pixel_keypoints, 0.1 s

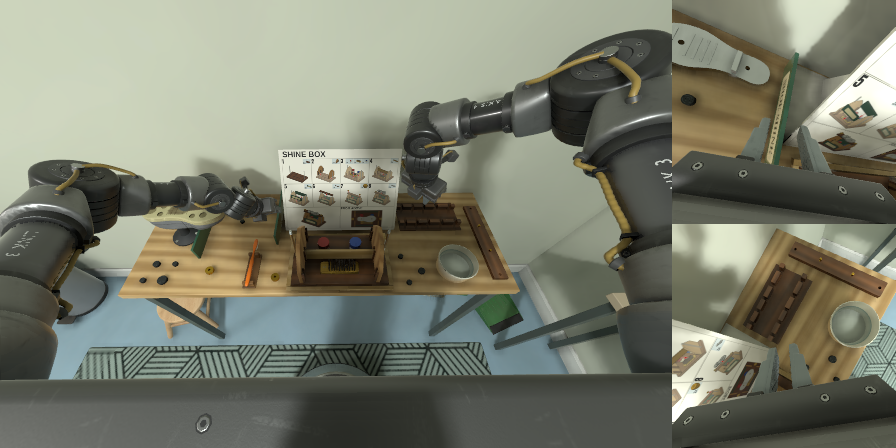R 262 -79 723, 31 33 89, 66 60 -45, 16. L -230 -47 865, 20 5 98, 97 -15 -19, 39. Base. Camera 1564, 0 -60 -80

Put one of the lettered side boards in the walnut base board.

R601425499593447502604454504 L418473500 B500500500
